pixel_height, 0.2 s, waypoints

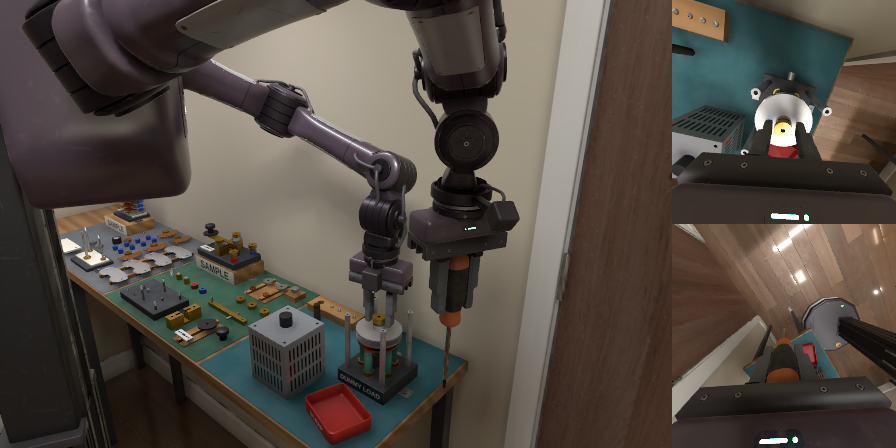R 144 314 548, 0 100 0, -94 0 -34, 29. L 77 503 816, 0 100 0, 85 0 -53, 32. Base. Camera 647, 0 36 93, 100 1 0

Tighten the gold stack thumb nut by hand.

R451298334500500500471 L378316145500449500500 B500500500
